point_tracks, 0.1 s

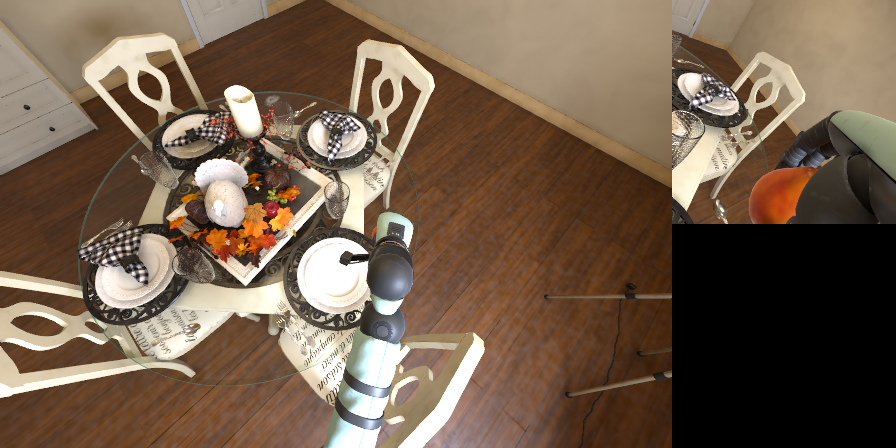R 114 28 686, 6 25 97, 25 -94 23, 43, tips 15 18 124, 23 76 125, 5 76 125, -13 69 122, -33 69 109. Base. Head 9 62. Camera 978, 0 -47 -88
0: (387.2, 222.0, 0.570)
1: (378.7, 246.8, 0.679)
2: (384.0, 222.4, 0.694)
3: (0.015, 0.018, 0.124)
4: (0.023, 0.076, 0.125)
5: (0.005, 0.076, 0.125)
6: (-0.013, 0.069, 0.122)
7: (-0.033, 0.069, 0.109)
base: (0.000, 0.000, 0.000)
head: (0.152, 1.080)

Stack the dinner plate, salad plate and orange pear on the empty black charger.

0: (387.4, 222.0, 0.570)
1: (379.4, 243.8, 0.681)
2: (383.4, 225.2, 0.692)
3: (0.016, 0.033, 0.121)
4: (0.022, 0.066, 0.123)
5: (0.005, 0.069, 0.124)
base: (-0.011, 0.026, 0.055)
head: (0.154, 1.079)
